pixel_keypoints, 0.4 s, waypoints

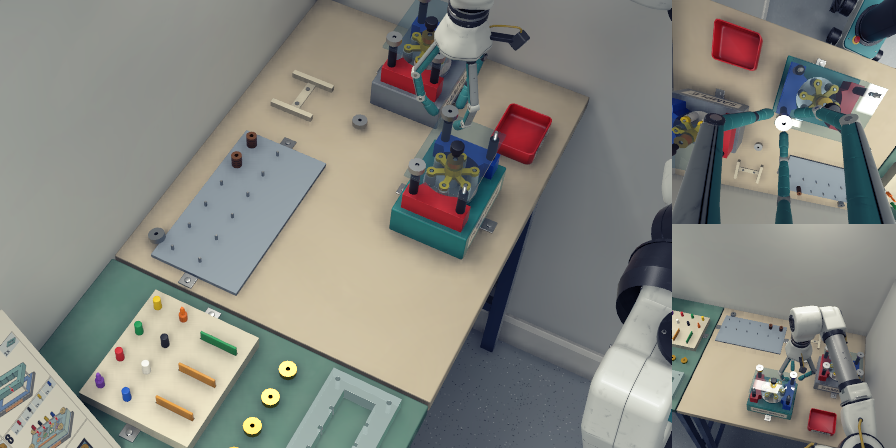R 181 -177 1767, -4 61 79, -64 59 -48, 37, tips 0 -25 200, 22 12 199, -22 12 199. Base. Camera 1439, 4 -60 -80

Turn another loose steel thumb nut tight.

R622249500606314500619348499t500500500i500500500m500500500 B500500500
